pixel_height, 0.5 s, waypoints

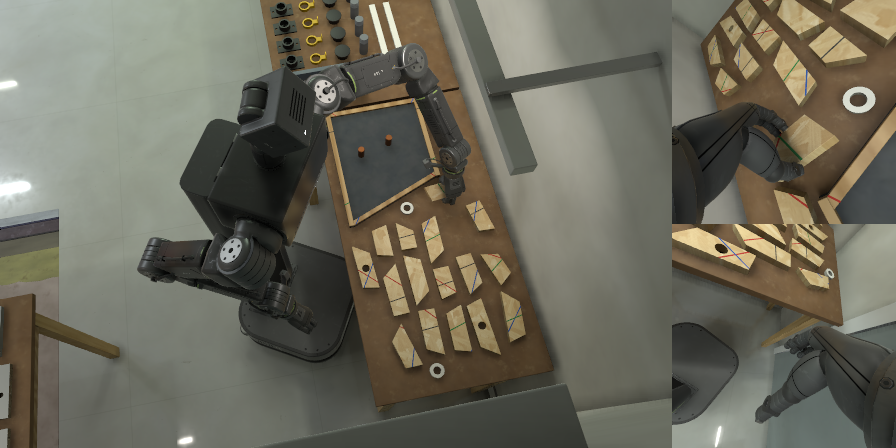R -156 1553 347, -31 95 10, 89 32 -31, 81, tips 13 -10 103, 18 89 104, 3 90 105, -11 90 102, -24 88 86. L 300 1577 750, -10 93 36, -27 -37 89, 43, tips 13 -11 105, 20 -67 105, 5 -67 105, -9 -35 47, -18 -35 43. Base. Camera 1645, -2 93 38, 100 3 0

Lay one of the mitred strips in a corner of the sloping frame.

R295314092i500500500m500500500r500500500 L432170069492603503487t503464489i498520496m500519495r501501500l500501500 B500500500
